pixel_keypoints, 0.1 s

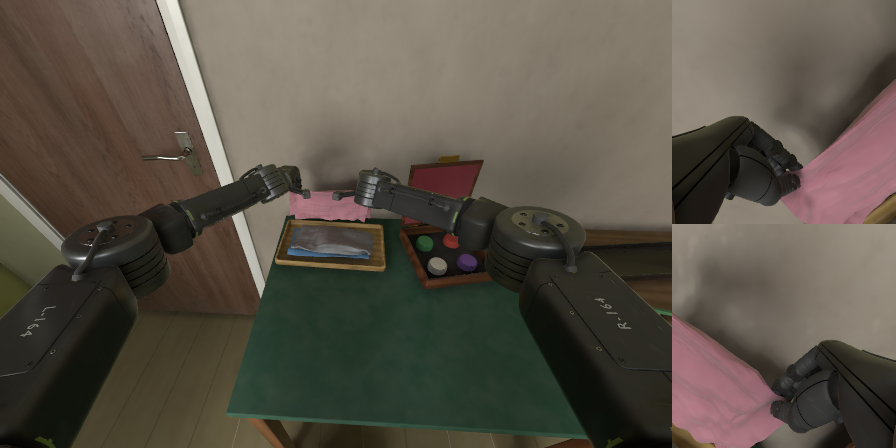R 80 -90 749, 4 41 91, 9 -91 40, 0, tips 10 33 103, 20 40 105, 5 44 104, -8 36 47, -18 35 43. L -119 -104 765, 4 40 91, -10 91 -40, 0, tips 14 -33 104, 23 -40 105, 6 -42 104, -8 -36 47, -18 -35 43. Base. Head 0 41. Camera 604, 0 -75 -66

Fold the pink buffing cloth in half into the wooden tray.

R529415496526457497527448497t504514494i497492496m500494497r500500500l500500500 L450409496459451497460442497t501485494i494509496m499507496r500501500l500500500 B525481509
